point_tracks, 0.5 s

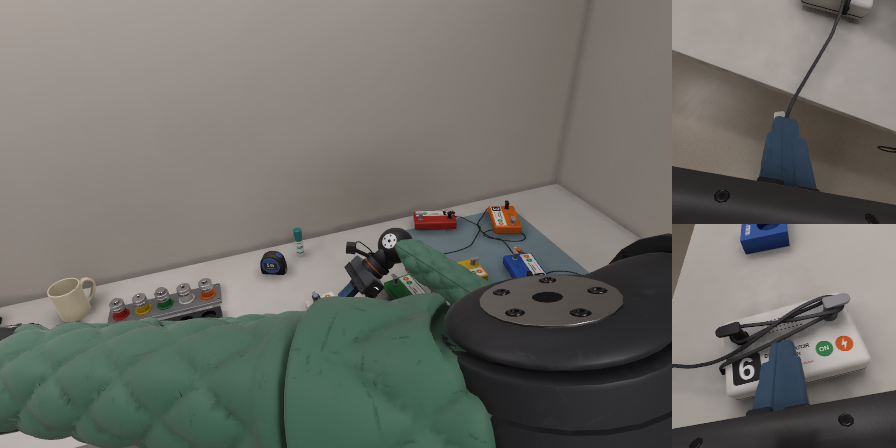R 3 201 1174, -69 71 14, -34 -49 80, 0. L 30 297 977, -9 54 83, 92 -28 28, 0. Camera 845, -8 -84 -54
0: (369.7, 269.6, 1.157)
1: (337.8, 305.5, 1.166)
2: (335.0, 300.5, 1.182)
10: (357.1, 346.4, 0.877)
11: (353.7, 363.3, 0.979)
12: (345.0, 366.8, 0.974)

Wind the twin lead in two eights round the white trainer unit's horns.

0: (369.6, 272.4, 1.161)
1: (338.3, 308.5, 1.171)
2: (335.5, 303.5, 1.187)
10: (293.5, 335.6, 0.878)
11: (295.9, 354.2, 0.980)
12: (286.9, 357.8, 0.974)
